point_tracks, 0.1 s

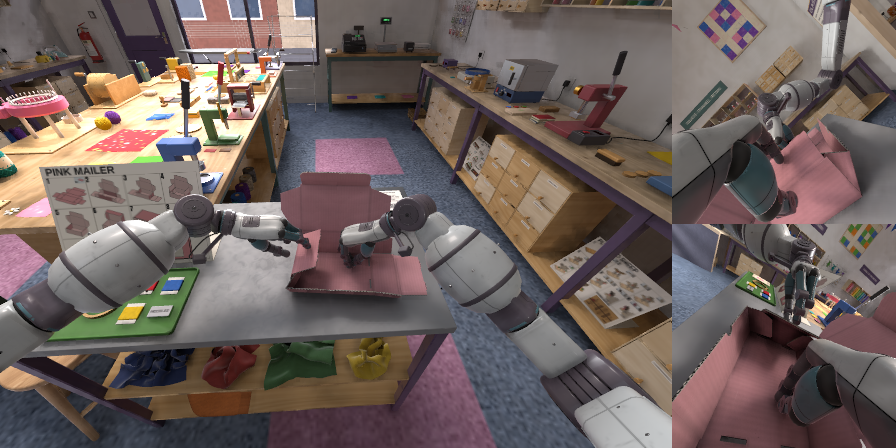R 49 114 747, -10 73 68, -95 -28 16, 0, tips 20 56 151, 30 64 155, 7 61 153. L -116 69 687, 51 50 70, -86 35 38, 29, tips 21 -27 153, 21 -98 155, 8 -54 93. Base. Head 0 42. Camera 604, 0 -75 -67
0: (357.9, 233.0, 0.665)
1: (354.6, 262.2, 0.745)
2: (348.2, 260.2, 0.748)
3: (0.020, 0.056, 0.151)
4: (0.030, 0.064, 0.155)
5: (0.007, 0.061, 0.153)
10: (261.4, 226.9, 0.603)
11: (285.8, 250.9, 0.696)
12: (299.8, 245.4, 0.678)
13: (0.021, -0.027, 0.153)
14: (0.021, -0.098, 0.155)
15: (0.008, -0.054, 0.093)
base: (0.000, 0.000, 0.000)
head: (0.000, 0.733)

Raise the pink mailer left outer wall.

0: (356.7, 240.0, 0.683)
1: (354.5, 268.0, 0.762)
2: (348.0, 266.0, 0.766)
3: (0.025, 0.081, 0.139)
4: (0.029, 0.042, 0.144)
5: (0.007, 0.053, 0.149)
10: (251.9, 217.8, 0.595)
11: (276.1, 244.6, 0.686)
12: (286.9, 241.2, 0.674)
13: (0.021, -0.035, 0.153)
14: (0.023, -0.085, 0.155)
15: (0.008, -0.055, 0.093)
